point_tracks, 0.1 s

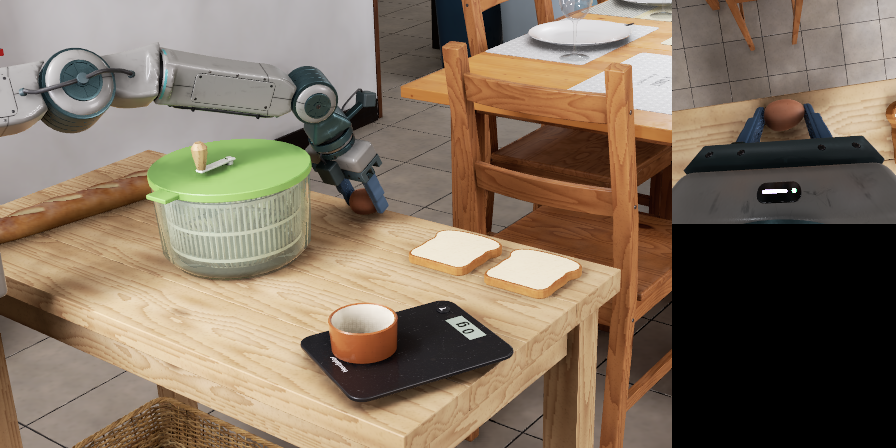R 48 -38 1803, 39 69 61, 72 19 -67, 55. Camera 689, -6 -92 -39
0: (335.7, 144.8, 1.729)
1: (347.7, 195.3, 1.828)
2: (382.0, 203.6, 1.777)

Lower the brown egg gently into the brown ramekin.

0: (335.2, 144.7, 1.728)
1: (348.0, 195.2, 1.826)
2: (380.9, 203.2, 1.778)
